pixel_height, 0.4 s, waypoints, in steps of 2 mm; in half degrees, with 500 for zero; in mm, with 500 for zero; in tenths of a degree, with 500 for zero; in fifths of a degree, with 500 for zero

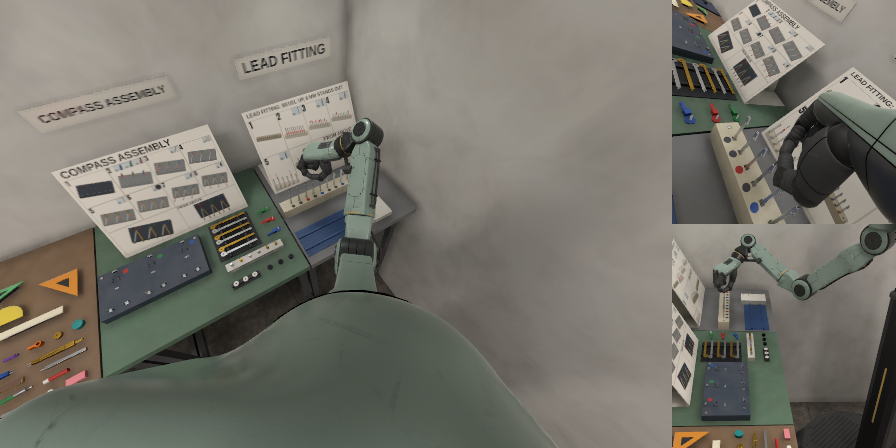R -85 613 605, -23 97 4, -92 -23 31, 0, tips 22 49 128, 25 62 130, 9 53 76, -14 51 68. Base. Head 14 56. Camera 1531, 0 83 56, 100 0 0

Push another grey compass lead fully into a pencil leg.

R311177458501500500501t504522486i505481486m500501499r500500499 B500500500 E499500
